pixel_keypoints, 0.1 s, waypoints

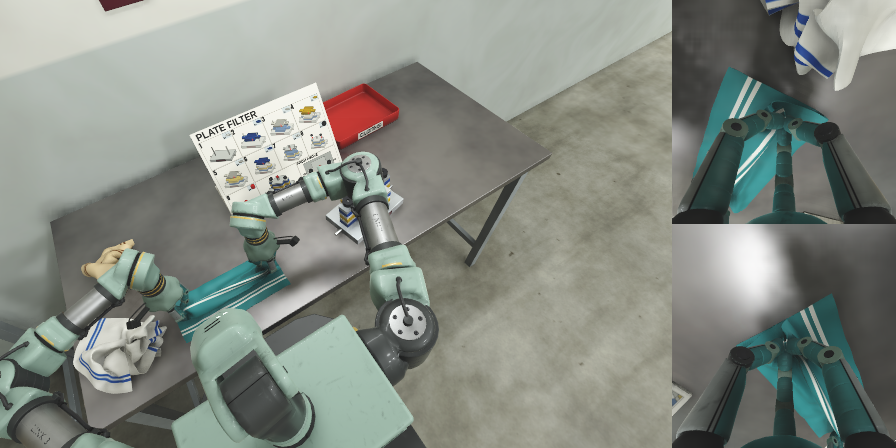R -192 116 1005, 5 57 82, -46 75 -49, 1, tips 0 -6 147, 7 7 146, -8 6 146. L -421 230 939, 5 56 83, -100 6 2, 0, tips 0 5 146, 9 -2 143, -6 -3 145. Base. Camera 913, -5 -57 -82

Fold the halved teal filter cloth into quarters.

R423522497438542507426569486t500533475i465477464m536478464 L322595496333624496353622495t500472478i468515472m533519466 B501500500
